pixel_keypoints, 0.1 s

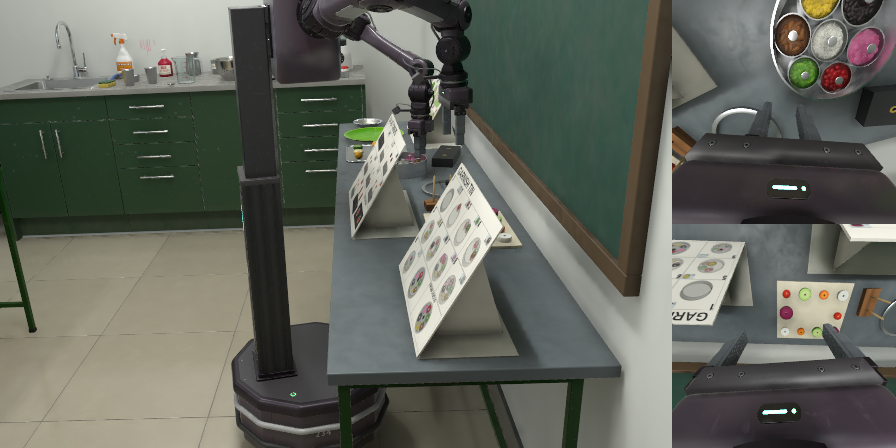R 292 -223 1629, 6 94 35, -10 -34 93, 110. L 294 -252 2282, 4 93 35, 48 -33 81, 35. Base. Camera 684, -4 -93 -35

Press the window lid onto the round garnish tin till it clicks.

R615294500 L591345482594393484588399480 B500500500
